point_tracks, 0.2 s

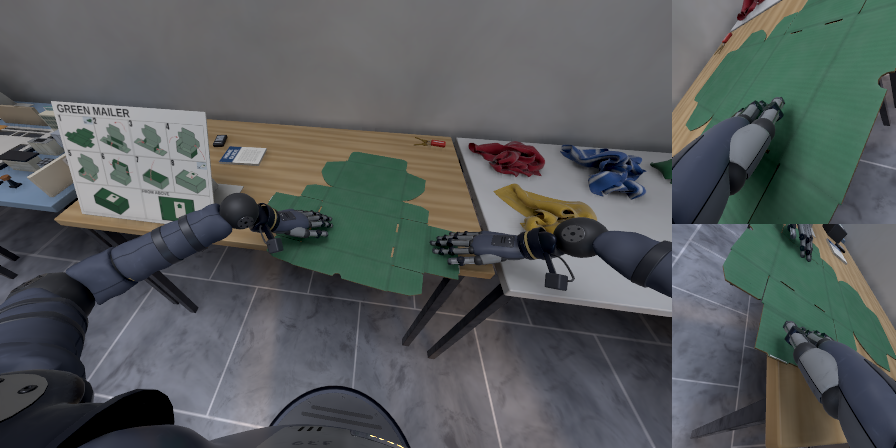R 342 115 614, -2 64 77, -85 -42 32, 30, tips 55 104 74, 27 142 99, 4 155 100, -18 145 98, -39 122 87. L -97 58 665, 2 64 77, -79 48 -38, 30, tips 55 -104 74, 26 -142 97, 4 -156 99, -17 -144 97, -40 -122 87. Base. Head 8 49. Camera 1302, 0 -66 -75
0: (494.6, 240.7, 0.522)
1: (479.7, 272.9, 0.606)
2: (459.6, 263.6, 0.622)
3: (0.055, 0.104, 0.074)
4: (0.027, 0.142, 0.099)
5: (0.004, 0.155, 0.100)
6: (-0.018, 0.145, 0.098)
7: (-0.039, 0.122, 0.087)
10: (293.1, 214.9, 0.573)
11: (292.1, 248.8, 0.655)
12: (307.5, 239.3, 0.675)
13: (0.055, -0.104, 0.074)
14: (0.026, -0.142, 0.097)
15: (0.004, -0.156, 0.099)
16: (-0.017, -0.144, 0.097)
17: (-0.040, -0.122, 0.087)
base: (0.000, 0.000, 0.000)
head: (0.141, 0.851)

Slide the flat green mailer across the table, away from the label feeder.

0: (500.6, 245.4, 0.521)
1: (483.7, 276.4, 0.606)
2: (469.0, 270.4, 0.617)
3: (0.056, 0.104, 0.074)
4: (0.027, 0.142, 0.098)
5: (0.005, 0.143, 0.112)
6: (-0.018, 0.145, 0.097)
7: (-0.041, 0.124, 0.083)
10: (297.1, 224.6, 0.559)
11: (296.8, 257.5, 0.642)
12: (307.6, 250.5, 0.657)
14: (0.027, -0.142, 0.098)
15: (0.008, -0.147, 0.109)
16: (-0.017, -0.142, 0.100)
17: (-0.041, -0.123, 0.084)
head: (0.138, 0.851)
